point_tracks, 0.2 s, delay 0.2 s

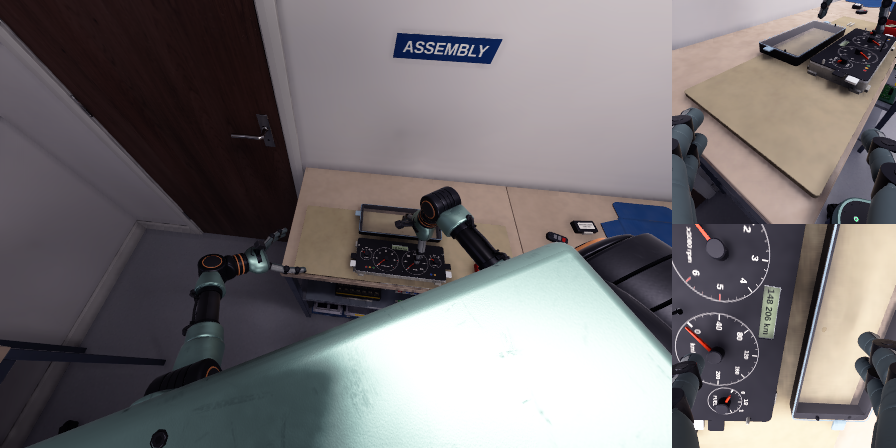R 248 47 832, -2 41 91, -9 -91 40, 126, tips 0 -76 145, 12 69 147, -12 70 148. L -142 85 817, 79 -17 59, 49 76 -43, 126, tips 0 75 145, 12 -74 147, -12 -74 147. Base. Head -20 60. Camera 828, 0 -50 -87
0: (423.3, 222.4, 0.723)
1: (415.9, 259.2, 0.803)
2: (406.6, 217.2, 0.862)
3: (0.000, -0.076, 0.145)
4: (0.012, 0.069, 0.147)
5: (-0.012, 0.070, 0.148)
10: (253.8, 259.3, 0.746)
11: (300.3, 268.8, 0.785)
12: (281.3, 232.1, 0.848)
13: (0.000, 0.075, 0.145)
14: (0.012, -0.074, 0.147)
15: (-0.012, -0.074, 0.147)
base: (0.000, 0.000, 0.000)
head: (-0.350, 1.046)

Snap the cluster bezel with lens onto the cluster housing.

0: (412.6, 195.9, 0.771)
1: (404.2, 235.3, 0.840)
2: (402.6, 198.7, 0.911)
4: (0.012, 0.074, 0.146)
5: (-0.012, 0.074, 0.146)
10: (253.7, 259.0, 0.747)
11: (300.2, 268.5, 0.786)
12: (281.3, 231.9, 0.850)
head: (-0.349, 1.046)
